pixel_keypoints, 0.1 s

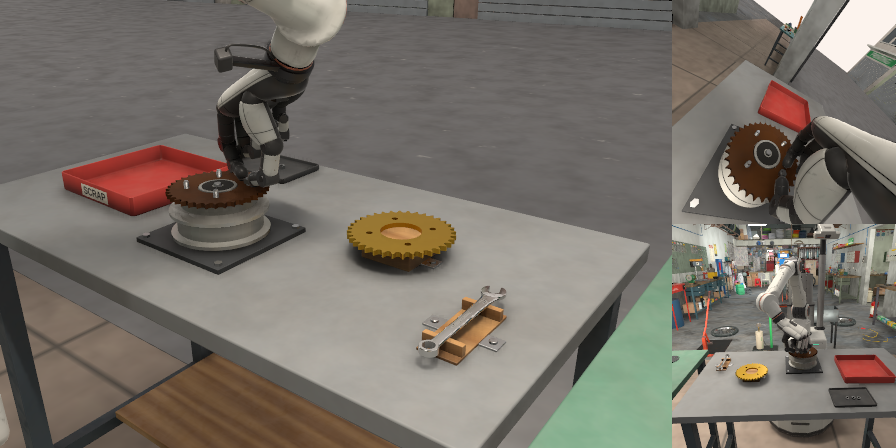R -126 -59 982, 0 93 38, -58 -31 75, 8, tips 25 46 154, 25 87 156, 9 63 96, -14 59 84, -31 57 76. Base. Camera 409, -1 -92 -39

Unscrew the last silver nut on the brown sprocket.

R410319495415444495414434500t500500500i500500500m499500508r500498507l500499503 B500500500
